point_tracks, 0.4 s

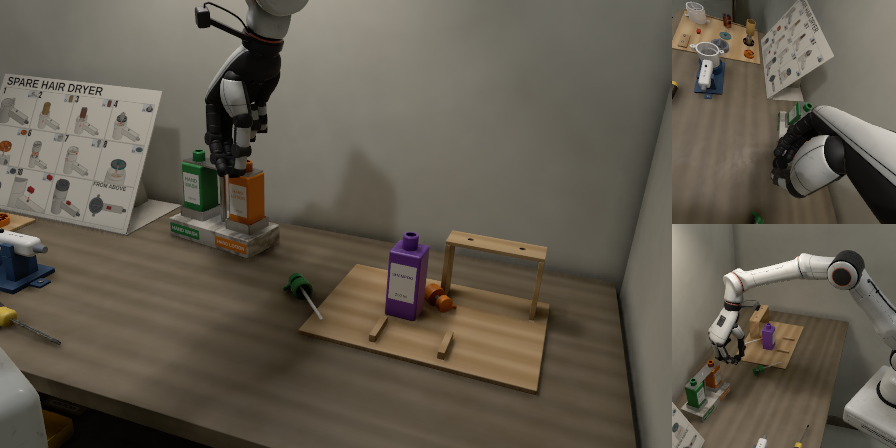R -171 -101 1004, 3 100 9, -56 -6 82, 19, tips 22 46 176, 33 86 179, 9 87 178, -15 60 80, -31 60 72. Base. Camera 1306, 4 -93 -37
0: (229.1, 89.8, 0.993)
1: (237.7, 162.4, 0.988)
2: (227.8, 163.0, 1.020)
3: (0.022, 0.046, 0.176)
4: (0.033, 0.086, 0.179)
5: (0.009, 0.087, 0.178)
6: (-0.015, 0.060, 0.080)
7: (-0.031, 0.060, 0.072)
base: (0.000, 0.000, 0.000)

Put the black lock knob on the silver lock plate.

0: (219.7, 77.7, 1.050)
1: (228.6, 146.6, 1.078)
2: (218.4, 145.4, 1.091)
3: (0.022, 0.056, 0.173)
4: (0.032, 0.080, 0.177)
5: (0.009, 0.083, 0.176)
6: (-0.015, 0.061, 0.080)
